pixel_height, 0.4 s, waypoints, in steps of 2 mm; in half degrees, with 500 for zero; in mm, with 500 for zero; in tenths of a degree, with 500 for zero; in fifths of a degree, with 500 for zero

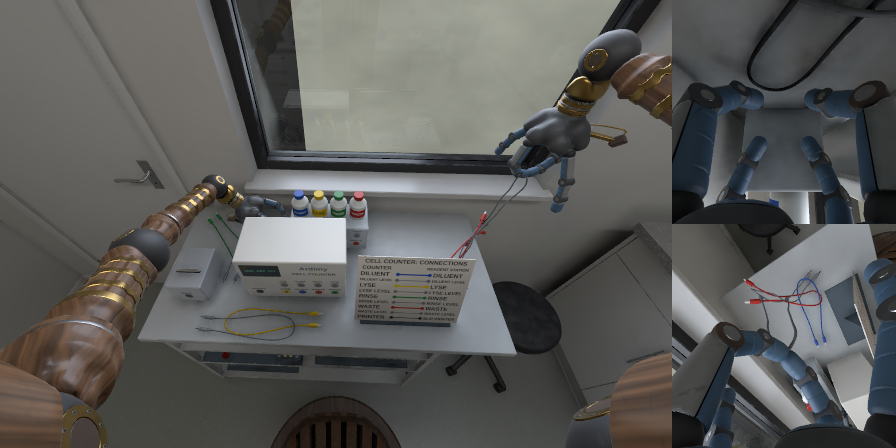R 501 468 553, 0 100 0, -98 0 -21, 0, tips 0 -7 163, 115 0 177, 0 9 163, -115 0 177. L -246 858 697, 64 77 -2, -52 46 72, 69, tips 0 45 179, 44 0 179, 0 -44 179, -44 0 179. Base. Head 0 50. Camera 1742, 0 77 64, 100 0 0

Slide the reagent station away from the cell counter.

R524175637t500509493i500500501m500487490r500500500 L277226442500500500499t500500500i500500500m500500500r500500500 B500500500
